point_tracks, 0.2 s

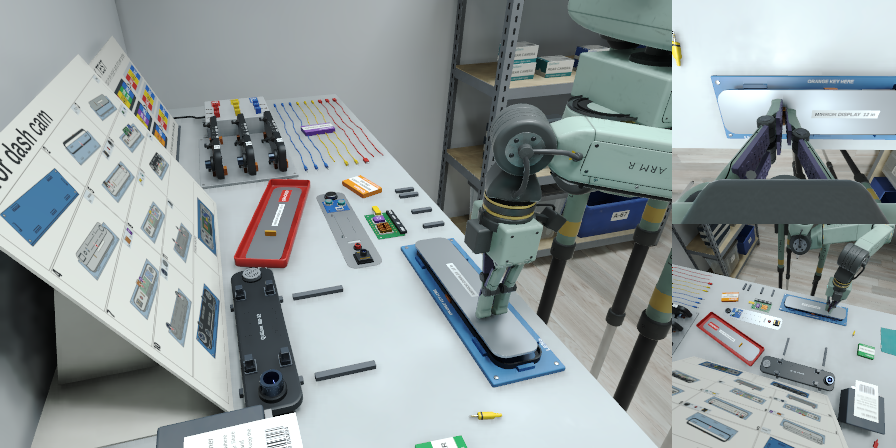R 220 112 687, 1 86 51, -25 -49 84, 3. Base. Camera 507, -2 -86 -52
0: (502.6, 229.5, 0.626)
1: (492.8, 306.1, 0.677)
2: (484.5, 296.0, 0.696)
base: (0.000, 0.000, 0.000)

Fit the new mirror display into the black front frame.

0: (505.9, 231.5, 0.629)
1: (496.0, 306.4, 0.683)
2: (488.8, 297.6, 0.699)
